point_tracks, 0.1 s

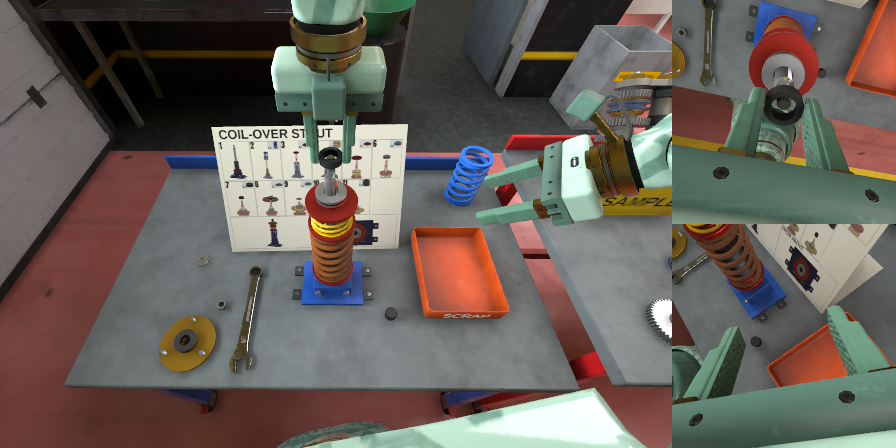R 232 -39 443, -64 18 75, 42 -73 54, 70. L -7 -95 389, 0 59 81, 100 0 0, 31. Base. Head -10 53. Camera 644, 0 -60 -80
0: (594.4, 172.2, 0.353)
1: (486.0, 218.7, 0.418)
2: (494.6, 177.6, 0.467)
10: (328.0, 55.1, 0.293)
11: (349.1, 150.9, 0.389)
12: (310.4, 150.9, 0.389)
base: (0.000, 0.000, 0.000)
head: (-0.176, 0.924)

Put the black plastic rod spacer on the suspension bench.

0: (594.4, 172.2, 0.353)
1: (486.0, 218.8, 0.418)
2: (494.6, 177.6, 0.467)
10: (320.3, 20.0, 0.268)
11: (340.4, 131.9, 0.364)
12: (307.3, 131.9, 0.364)
head: (-0.173, 0.926)
